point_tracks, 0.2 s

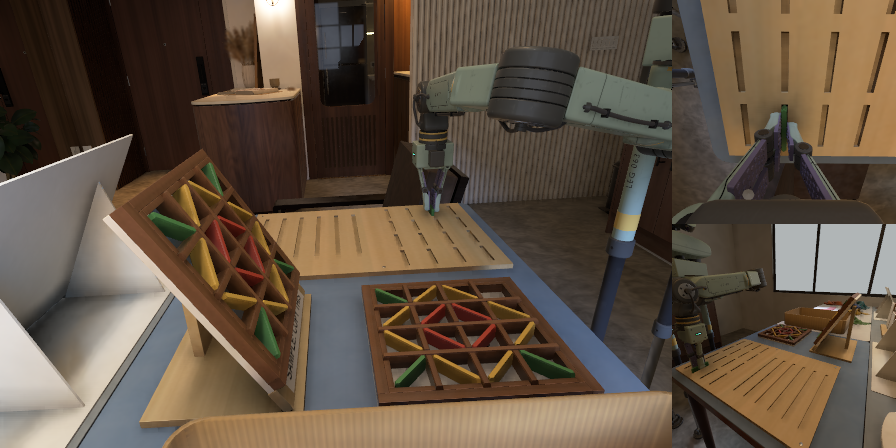R 229 -52 966, 6 92 38, -100 6 0, 6. Base. Camera 354, -5 -92 -38
0: (431.3, 152.5, 0.920)
1: (435.0, 201.2, 0.966)
2: (424.2, 201.9, 0.966)
base: (0.000, 0.000, 0.000)

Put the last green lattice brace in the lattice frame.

0: (431.6, 144.7, 0.912)
1: (434.0, 194.3, 0.958)
2: (425.6, 194.8, 0.958)
